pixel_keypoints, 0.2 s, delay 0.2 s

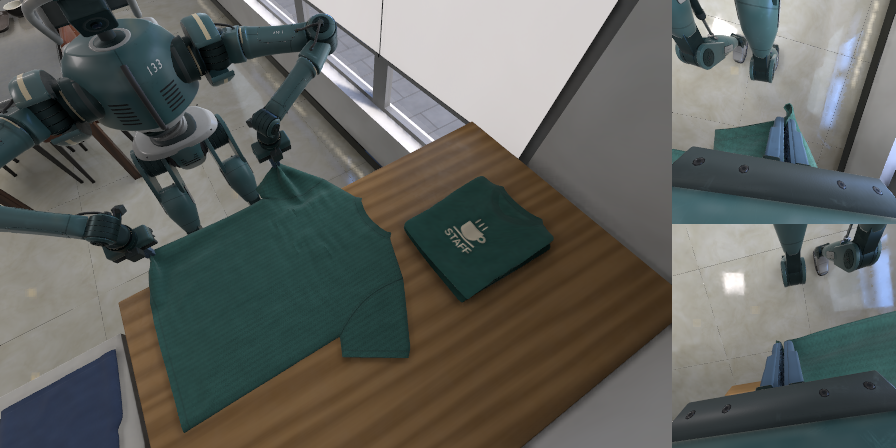R -543 85 926, -5 34 94, 85 -48 22, 4. L -204 -205 1072, -5 35 94, 85 -47 22, 4. Base. Camera 849, -6 -51 -86

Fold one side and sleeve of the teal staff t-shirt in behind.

R289529478308544484313540482 L434370445440398452436400454
